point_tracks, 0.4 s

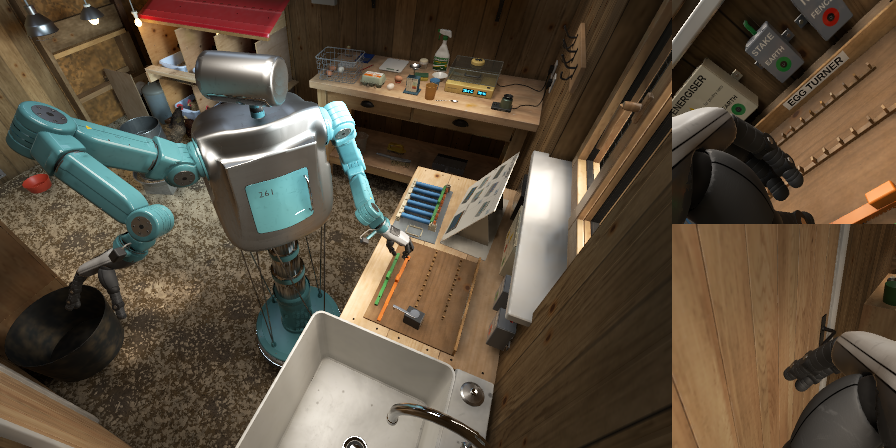R -500 177 724, -12 99 12, -98 -13 16, 96, tips 15 -12 123, 21 106 124, 4 106 125. L 238 111 1300, 17 66 74, -95 -8 29, 20, tips 15 -29 124, 24 -64 126, 6 -64 125. Base. Camera 1139, -2 -69 -72
0: (97.6, 251.5, 0.710)
1: (119.9, 312.6, 0.714)
2: (71.7, 303.0, 0.733)
3: (0.015, -0.012, 0.123)
4: (0.021, 0.106, 0.124)
5: (0.004, 0.106, 0.125)
10: (397.3, 232.1, 1.211)
11: (393.0, 251.9, 1.305)
12: (403.7, 253.1, 1.294)
13: (0.015, -0.029, 0.124)
14: (0.024, -0.064, 0.126)
15: (0.006, -0.064, 0.125)
base: (0.000, 0.000, 0.000)

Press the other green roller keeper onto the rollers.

0: (97.6, 251.5, 0.710)
1: (119.9, 312.5, 0.714)
2: (71.7, 302.9, 0.733)
10: (386.9, 244.4, 1.225)
11: (382.3, 264.5, 1.315)
12: (392.4, 267.4, 1.300)
13: (0.015, -0.028, 0.124)
14: (0.024, -0.064, 0.125)
15: (0.007, -0.064, 0.125)
